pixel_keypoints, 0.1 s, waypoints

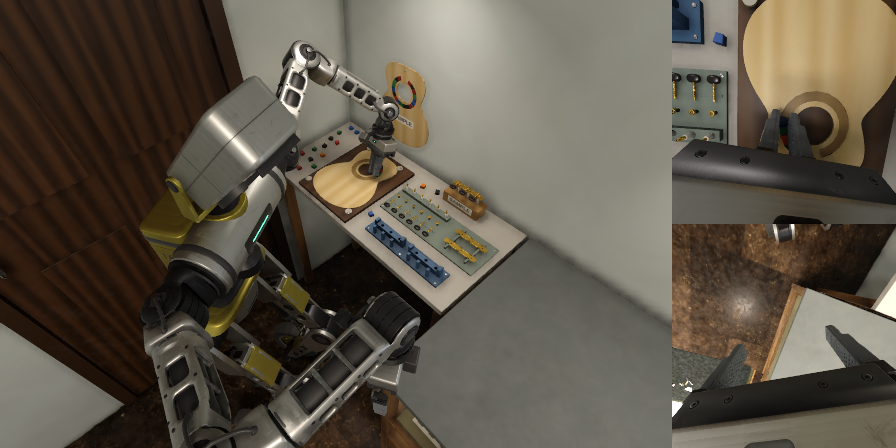R 93 267 723, 8 65 76, 31 -74 60, 110. L 124 -175 1337, -14 81 57, -50 -56 66, 13. Base. Camera 950, -8 -65 -76

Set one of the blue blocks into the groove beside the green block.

L544370503535418500538423506 B500500500
